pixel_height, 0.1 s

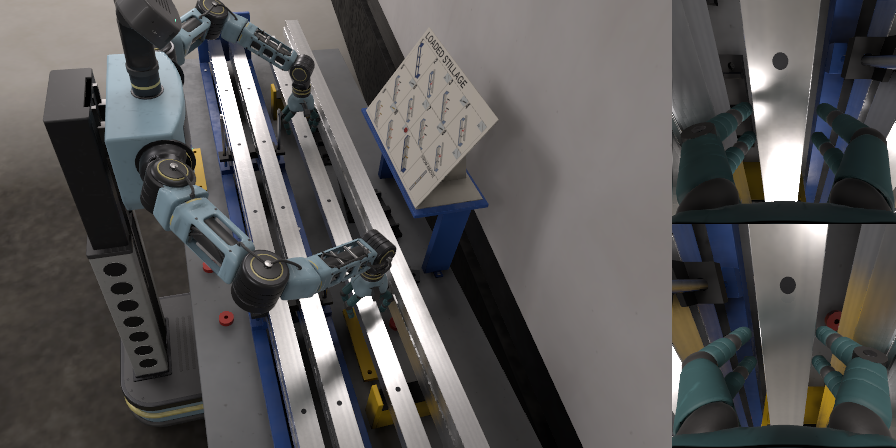R 164 1137 770, 0 100 0, 96 0 27, 66, tips 19 -41 131, 19 41 131, -19 41 131, -19 -41 131. L -30 1138 1474, 0 100 0, -96 0 -27, 66, tips 19 41 131, 19 -41 131, -19 -41 131, -19 41 131. Base. Camera 1265, 6 74 67, 100 -8 0

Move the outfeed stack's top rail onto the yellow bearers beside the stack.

R365303130500500500508t500499500i500507499m500507499r500498500 L300125129500500500508t500501500i500493499m500493499r500502500 B500500500
